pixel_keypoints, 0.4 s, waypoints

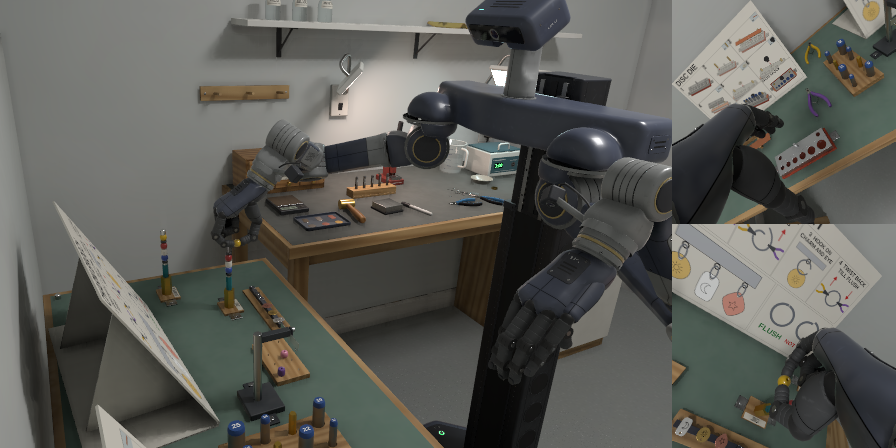R -201 47 1100, -5 93 35, -89 12 -45, 3, tips 18 34 106, 19 58 108, 7 45 65, -10 42 57, -22 42 52. L 248 160 688, -5 93 36, 88 -13 46, 96, tips 15 12 123, 21 -106 124, 4 -106 125, -13 -107 122, -28 -104 102. Base. Camera 617, 5 -93 -36

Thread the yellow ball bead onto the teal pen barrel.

R389432540394514537386515539t500503498i501496498m500499501r500500500l501499501 L713559501726671501661704501 B500500500
